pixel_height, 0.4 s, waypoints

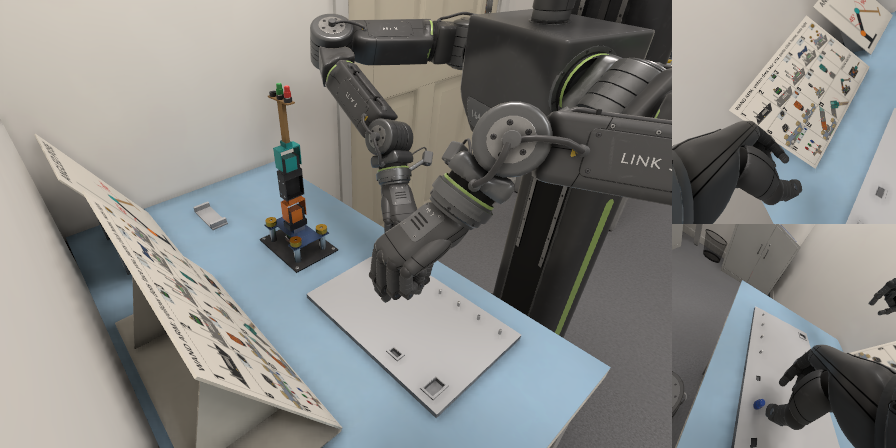R 113 492 631, -1 100 0, 15 0 -99, 15, tips 13 20 105, 13 59 105, 5 36 62, -8 33 55, -18 33 50. L 63 343 351, 0 100 0, 96 0 29, 14, tips 13 -21 105, 13 -58 105, 6 -36 62, -8 -34 56, -18 -33 50. Base. Camera 557, -2 57 82, 100 4 0

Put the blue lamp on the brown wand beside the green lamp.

R402259019500500499501t500500500i499500500m500500500l500500500 L400288213500500500501t500500500i500500500m500500499r500500499l500500500
